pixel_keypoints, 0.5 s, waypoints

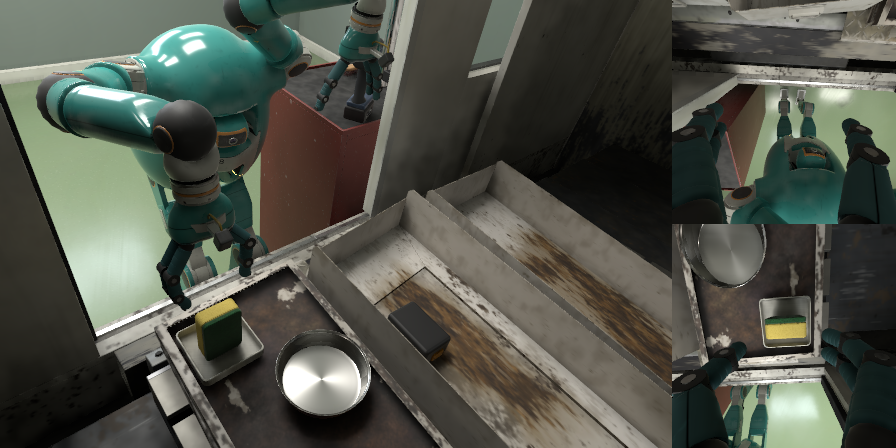R -181 86 651, -1 84 54, -78 34 -53, 84, tips 0 -51 145, 12 49 146, -12 50 146. L 26 -267 925, -19 69 70, -77 34 -54, 126, tips 0 75 145, 12 -74 147, -12 -74 147. Camera 1567, 12 -76 -64

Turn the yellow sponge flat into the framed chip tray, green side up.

R367502514408580511347622516t500503500i500498501m500496500 L524227500484320500536301500
